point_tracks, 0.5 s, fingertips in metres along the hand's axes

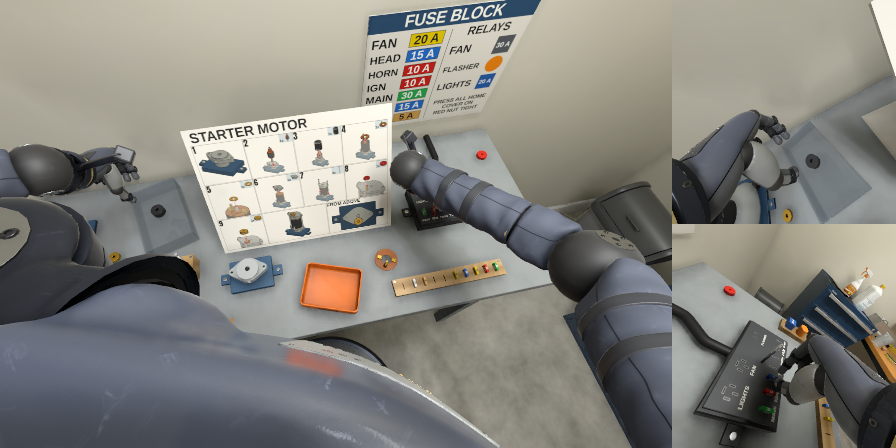R 267 -44 749, 14 44 89, 99 -13 -9, 0, tips 14 37 123, 16 59 126, 7 44 65, -10 42 57, -22 41 52. L -440 -80 656, 0 45 89, 32 85 -43, 44, tips 15 -17 124, 23 -77 125, 6 -76 125, -10 -40 66, -21 -39 60. Base. Head 23 63. Camera 708, 0 -45 -89
0: (454.5, 177.2, 0.642)
1: (440.0, 205.7, 0.750)
2: (448.4, 204.6, 0.748)
3 thumb: (0.014, 0.037, 0.123)
4 index: (0.016, 0.059, 0.126)
5 middle: (0.007, 0.044, 0.065)
6 ring: (-0.010, 0.042, 0.057)
7 little: (-0.022, 0.041, 0.052)
10: (89.5, 148.0, 0.549)
11: (130.1, 197.7, 0.642)
12: (129.1, 174.0, 0.669)
13 thumb: (0.015, -0.017, 0.124)
14 index: (0.023, -0.077, 0.125)
15 middle: (0.006, -0.076, 0.125)
16 ring: (-0.010, -0.040, 0.066)
17 little: (-0.021, -0.039, 0.060)
base: (0.000, 0.000, 0.000)
head: (0.398, 1.099)

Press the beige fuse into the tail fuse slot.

0: (453.9, 218.9, 0.597)
1: (437.4, 243.3, 0.705)
2: (446.6, 242.2, 0.703)
3 thumb: (0.015, 0.035, 0.124)
4 index: (0.016, 0.059, 0.125)
5 middle: (0.007, 0.042, 0.072)
6 ring: (-0.010, 0.039, 0.064)
7 little: (-0.021, 0.040, 0.057)
10: (89.7, 148.1, 0.548)
11: (130.3, 197.8, 0.642)
12: (129.3, 174.0, 0.669)
15 middle: (0.006, -0.075, 0.125)
16 ring: (-0.010, -0.040, 0.067)
head: (0.397, 1.099)
